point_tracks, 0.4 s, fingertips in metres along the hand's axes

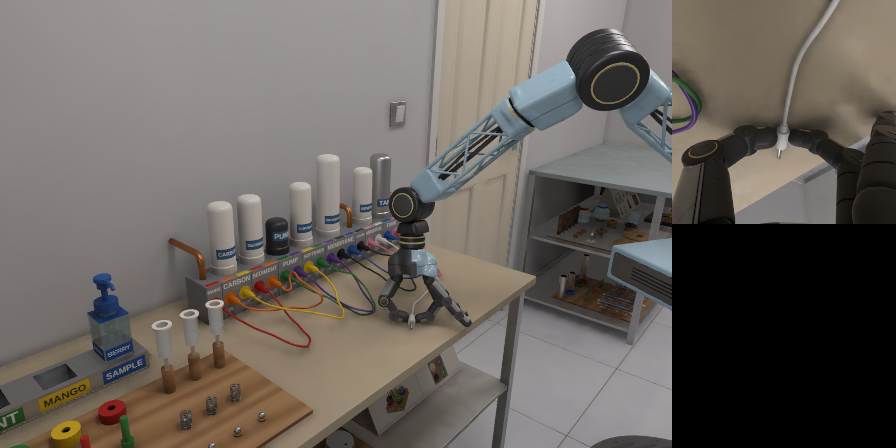R 181 228 1211, 2 99 12, 99 -1 -11, 12, tips 0 -20 157, 30 121 160, 0 15 160, -30 121 160. Base. Camera 1415, 0 -95 -33
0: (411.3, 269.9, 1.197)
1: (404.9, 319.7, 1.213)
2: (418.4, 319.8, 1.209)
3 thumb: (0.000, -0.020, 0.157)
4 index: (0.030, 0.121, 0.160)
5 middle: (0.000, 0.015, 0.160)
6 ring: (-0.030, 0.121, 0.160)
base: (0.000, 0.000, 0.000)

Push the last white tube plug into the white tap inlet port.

0: (411.3, 271.2, 1.198)
1: (407.7, 321.0, 1.213)
2: (416.2, 321.1, 1.211)
3 thumb: (0.000, 0.002, 0.143)
4 index: (0.030, 0.113, 0.167)
5 middle: (0.000, -0.020, 0.133)
6 ring: (-0.030, 0.113, 0.167)
